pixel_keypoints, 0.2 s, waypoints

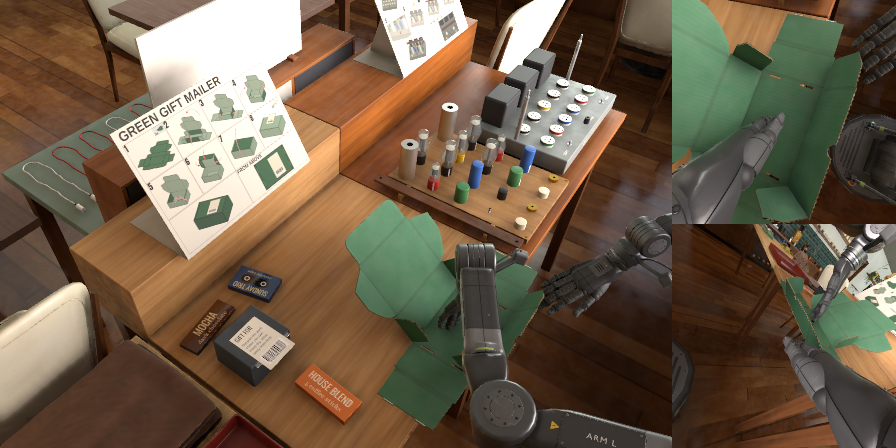R 572 194 1349, -9 72 68, -95 15 -28, 30, tips 56 104 74, 26 144 97, 5 154 101, -18 145 97, -40 123 86. L 307 244 1194, 29 95 13, 21 6 -97, 30, tips 55 -104 74, 27 -143 97, 4 -154 101, -17 -142 101, -39 -123 85. Base. Camera 1858, 0 -71 -70

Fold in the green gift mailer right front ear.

R744549506732597505718604505m501500500r500500500l501499500 L628599511649683505640678500t500500500i500499499m498508508r500497496 B500500500
